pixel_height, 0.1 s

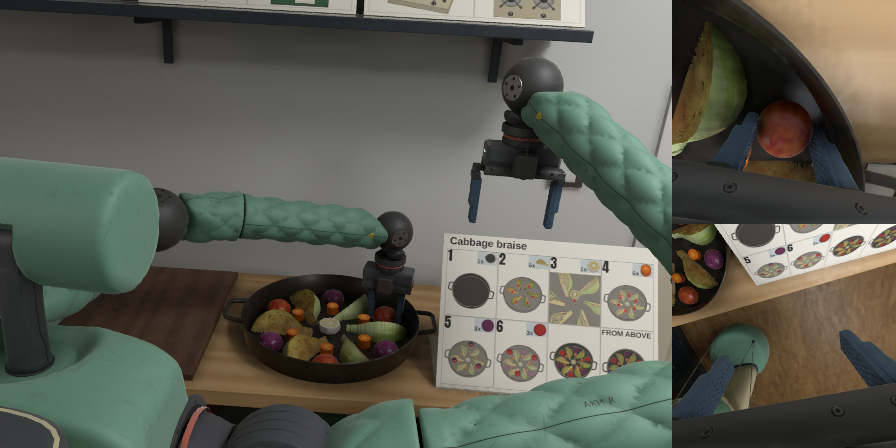R 300 326 914, 0 100 0, 100 0 -9, 110. L 149 687 1217, 0 100 0, 96 0 -27, 53. Camera 705, 2 36 93, 100 -5 0

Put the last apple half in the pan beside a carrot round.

R509216380500500500500 L384315016500500500510
